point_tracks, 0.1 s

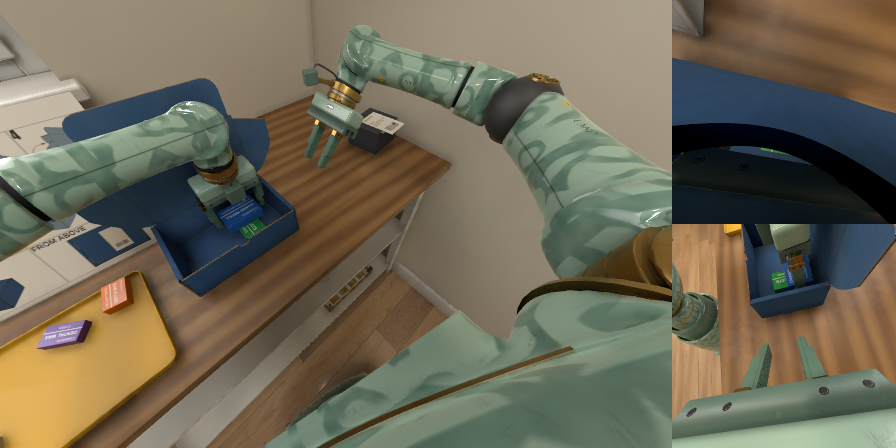R -46 -151 510, -45 80 39, -68 -59 43, 37. L -221 -31 515, -8 53 84, 74 -54 40, 96. Base. Camera 1241, 0 -60 -80
0: (339.0, 103.1, 0.463)
1: (323.2, 162.4, 0.498)
2: (307.2, 150.9, 0.522)
10: (220.3, 171.6, 0.414)
11: (260.8, 197.0, 0.539)
12: (214.9, 222.9, 0.492)
base: (0.000, 0.000, 0.000)

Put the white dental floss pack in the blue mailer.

0: (339.3, 102.8, 0.462)
1: (323.5, 162.3, 0.497)
2: (307.4, 150.7, 0.521)
10: (206.4, 150.2, 0.374)
11: (253.9, 183.2, 0.498)
12: (202.9, 209.7, 0.452)
